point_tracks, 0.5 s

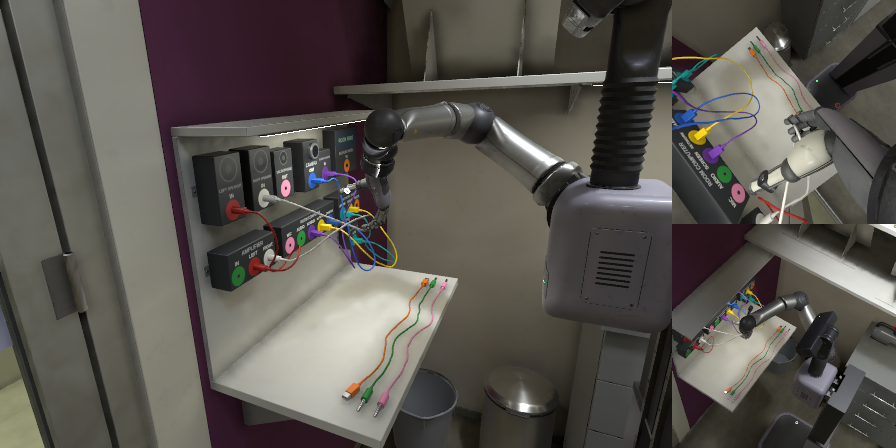R 47 -34 867, -62 43 65, 67 72 16, 81, tips 13 -10 103, 17 89 104, 1 83 106, -11 76 105. Base. Camera 534, -4 -95 -30
0: (397.1, 179.2, 0.788)
1: (341.2, 190.0, 0.859)
2: (372.2, 224.1, 0.875)
3: (0.013, -0.010, 0.103)
4: (0.017, 0.089, 0.104)
5: (0.001, 0.083, 0.106)
6: (-0.011, 0.076, 0.105)
base: (0.000, 0.000, 0.000)

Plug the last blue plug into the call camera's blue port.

0: (399.4, 179.4, 0.790)
1: (343.6, 191.1, 0.860)
2: (375.2, 224.3, 0.877)
4: (0.018, 0.089, 0.105)
5: (0.009, 0.097, 0.103)
6: (-0.010, 0.114, 0.089)
base: (0.000, 0.000, -0.001)
